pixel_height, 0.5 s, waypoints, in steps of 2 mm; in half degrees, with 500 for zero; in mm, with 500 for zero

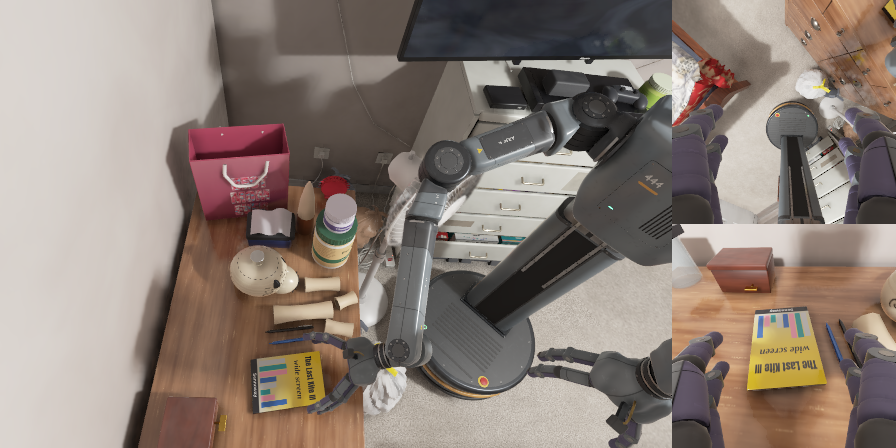R 78 1052 220, -80 59 -9, -10 2 99, 151, tips 22 -87 176, 22 87 176, -22 87 176, -22 -87 176. L 564 753 123, 0 100 0, -71 0 70, 151, tips 22 88 176, 22 -88 176, -22 -88 176, -22 88 176. Camera 1996, 10 84 53, 99 -12 0

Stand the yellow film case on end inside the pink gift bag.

R314375445501494503500t500500500i500500500m500500500r500500500 L578397621
